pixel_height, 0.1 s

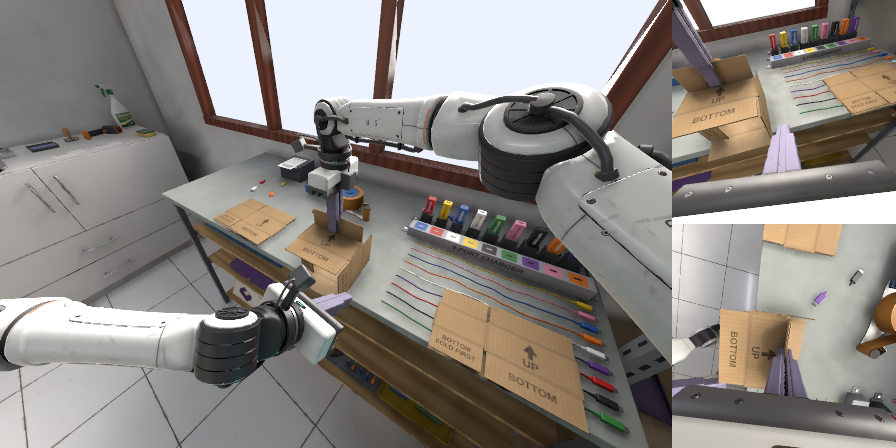R -3 355 449, 0 100 0, 54 0 84, 2. L 17 411 271, 53 60 61, 76 0 -66, 0. Base. Head -7 38. Camera 478, 0 61 79, 100 0 0

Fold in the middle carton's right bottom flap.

R334228114500500500498 L339287067500500500501 B500500500
